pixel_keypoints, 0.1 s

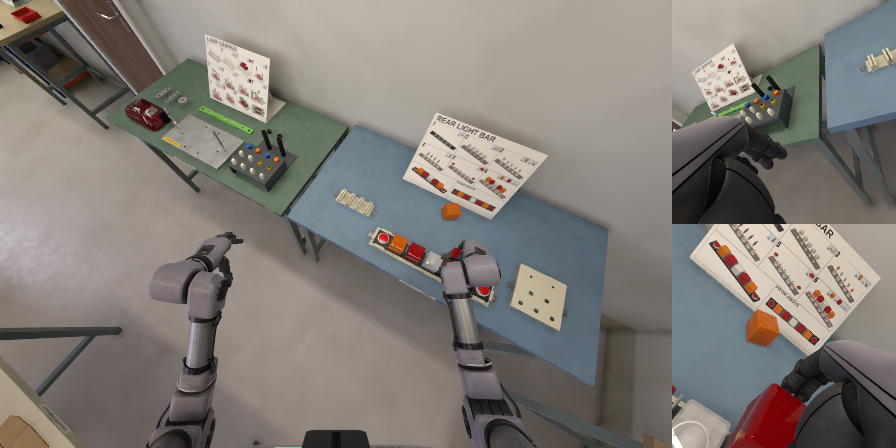R 425 119 778, 7 44 89, 56 -76 34, 50, tips 15 14 124, 23 79 125, 5 79 125, -12 42 56, -28 39 51. L -309 105 677, 0 41 91, 0 91 -41, 96, tips 15 12 123, 26 -105 124, 5 -106 125, -16 -106 122, -40 -102 103. Base. Head 0 66. Camera 892, 0 -41 -91

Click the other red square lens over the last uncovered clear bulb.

R636544522618571521622551516t502527495i499487498m500486497r500500500l500500501 L378531500394579500401523500t500500500i500500500m500500500 B500500500
